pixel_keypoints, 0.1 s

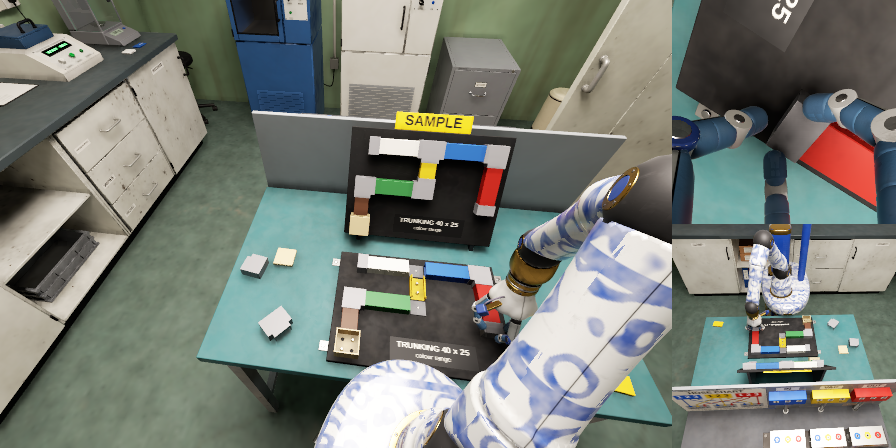R 373 245 699, -1 80 59, 12 -59 80, 35, tips 0 -22 144, 27 7 144, -26 7 144. Base. Camera 1598, 0 -66 -76

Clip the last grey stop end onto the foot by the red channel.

R678605495662668502657646486t500500500i488502499m510502498 B500500500
